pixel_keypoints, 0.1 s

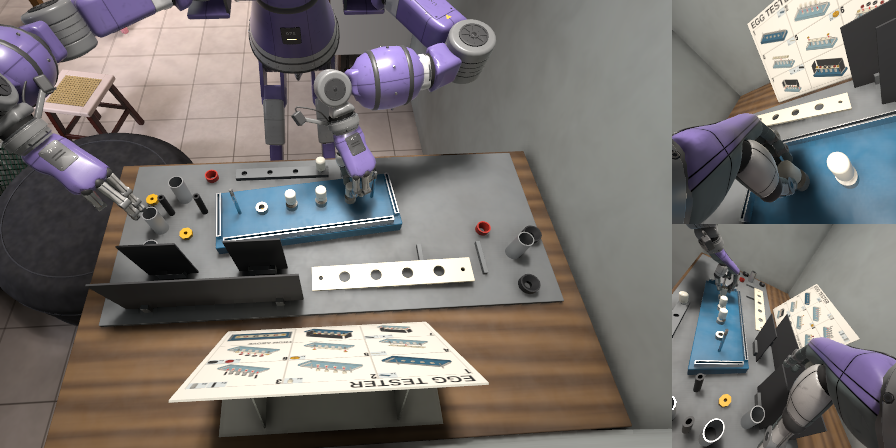R -404 -49 671, -1 49 87, 88 42 -23, 96, tips 15 -12 123, 23 106 124, 6 106 125, -10 40 66. L 35 -87 850, -1 50 87, -54 -73 41, 19, tips 15 -30 124, 24 -65 125, 6 -63 125, -10 -40 65. Base. Camera 797, 1 -49 -87

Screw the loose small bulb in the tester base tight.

R237393500t500500500i500500500m500500500r500500500 L517390500512436497516448503t501488497i499506499m500505498r500501498 B500500500
